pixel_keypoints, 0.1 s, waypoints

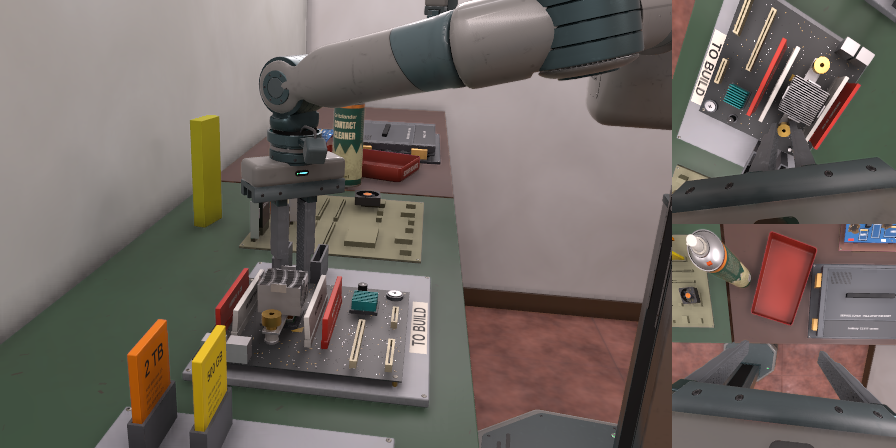R 242 -394 1591, -3 94 33, 27 -31 91, 128. L -60 71 882, -4 94 33, -88 13 -46, 21. Base. Camera 411, 3 -94 -33

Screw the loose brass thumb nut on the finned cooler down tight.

R600186500592266500600259500 L457451499449574513462577485 B500500500
